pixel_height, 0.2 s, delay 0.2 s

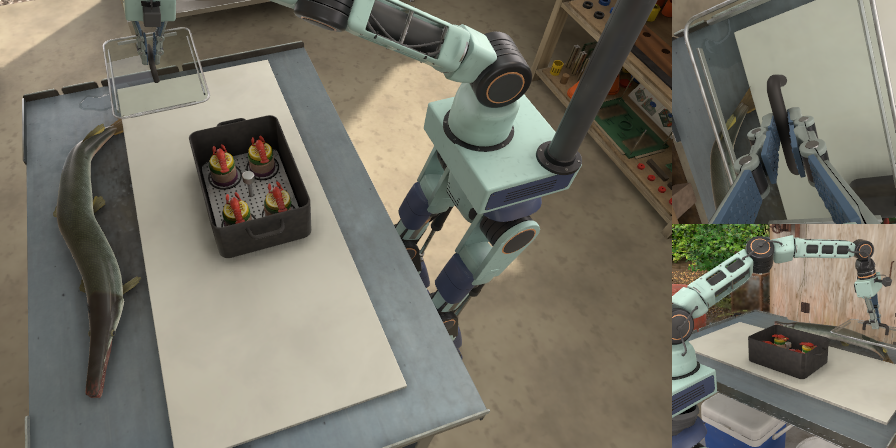R -400 744 1008, -26 95 14, 93 21 32, 12. Base. Camera 957, 1 81 59, 100 -1 0

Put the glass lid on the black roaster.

R172070225500500500488 B500500500
